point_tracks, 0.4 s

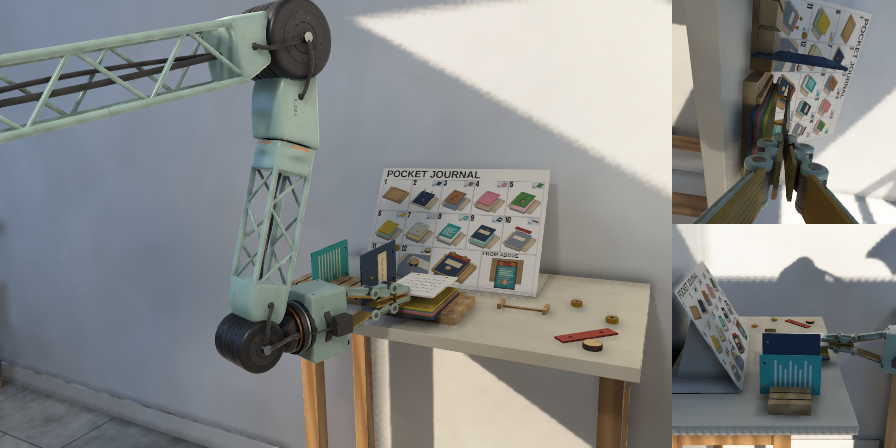R 120 138 1137, 76 -15 63, -4 -98 -18, 3. Base. Camera 423, -4 -98 -19
0: (350.5, 307.7, 1.061)
1: (396.3, 298.7, 1.139)
2: (396.0, 287.5, 1.135)
base: (0.000, 0.000, 0.000)

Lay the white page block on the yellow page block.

0: (350.6, 301.4, 1.061)
1: (396.2, 296.6, 1.139)
2: (396.3, 286.6, 1.137)
